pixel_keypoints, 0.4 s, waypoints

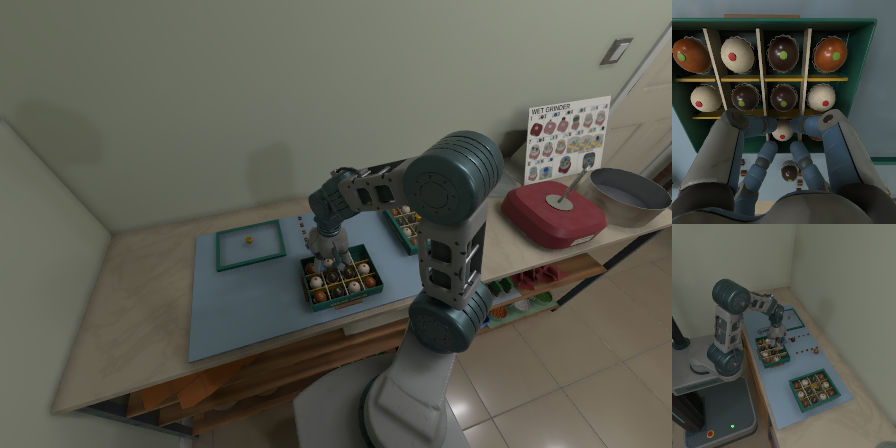R -25 107 789, -4 61 80, -88 -39 25, 31, tips 0 -25 157, 24 0 157, 0 25 158, -26 0 158. Base. Camera 705, 0 -69 -73

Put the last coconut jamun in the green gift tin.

R492518500496556502485548498t500507501i493500501m500492500r509500500 B500500500
